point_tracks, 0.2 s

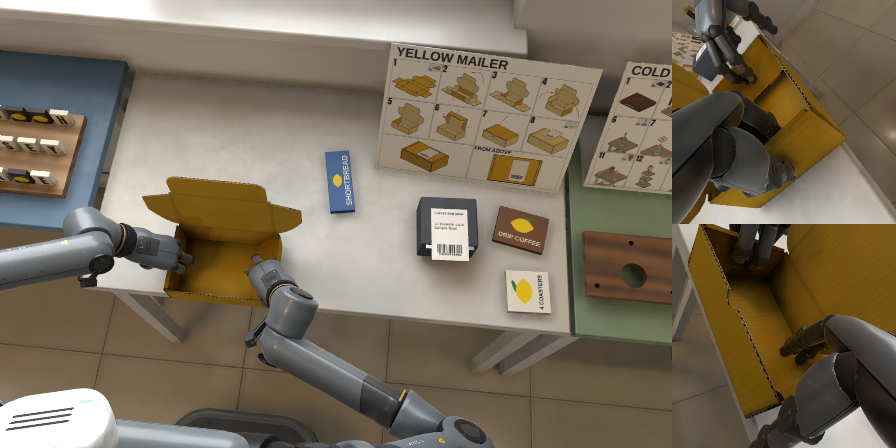R -137 139 1283, 2 34 94, -52 -80 30, 91, tips 17 -7 124, 28 99 125, 6 103 124, -13 40 67. L -345 87 1317, 2 25 97, -99 -10 5, 3, tips 16 -45 123, 25 -64 124, 6 -64 123, -14 -43 55. Base. Camera 1298, 1 -37 -93
0: (259.8, 275.6, 1.171)
1: (281.1, 314.2, 1.266)
2: (254.7, 268.6, 1.300)
3: (0.017, -0.007, 0.124)
4: (0.028, 0.099, 0.125)
5: (0.006, 0.103, 0.124)
6: (-0.013, 0.040, 0.067)
10: (152.9, 253.4, 1.200)
11: (164.6, 264.2, 1.317)
12: (175.5, 265.4, 1.316)
13: (0.016, -0.045, 0.123)
14: (0.025, -0.064, 0.124)
15: (0.006, -0.064, 0.123)
16: (-0.014, -0.043, 0.055)
base: (0.000, 0.000, 0.000)

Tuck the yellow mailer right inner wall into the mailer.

0: (266.0, 276.2, 1.172)
1: (288.6, 312.0, 1.270)
2: (256.4, 272.2, 1.299)
3: (0.017, -0.006, 0.124)
4: (0.028, 0.100, 0.125)
5: (0.006, 0.096, 0.125)
10: (154.3, 255.3, 1.215)
11: (165.6, 267.8, 1.331)
12: (174.9, 268.8, 1.330)
13: (0.022, -0.078, 0.103)
14: (0.023, -0.045, 0.117)
15: (0.006, -0.053, 0.118)
16: (-0.014, -0.043, 0.056)
